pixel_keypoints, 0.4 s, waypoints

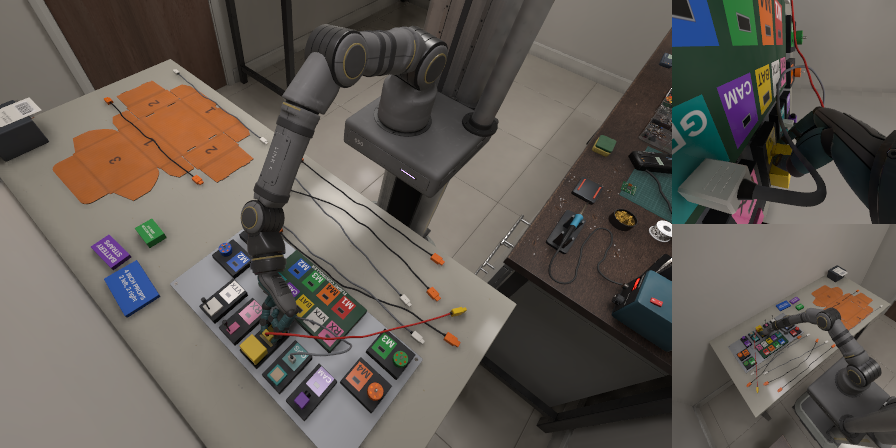R -124 204 661, -40 89 23, 77 46 -45, 3, tips 7 30 103, 12 53 107, 6 38 52. Base. Camera 696, 5 -57 -82

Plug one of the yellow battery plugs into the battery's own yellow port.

R459581488431657491439665497t508521492i506467486m500500500 B500500500
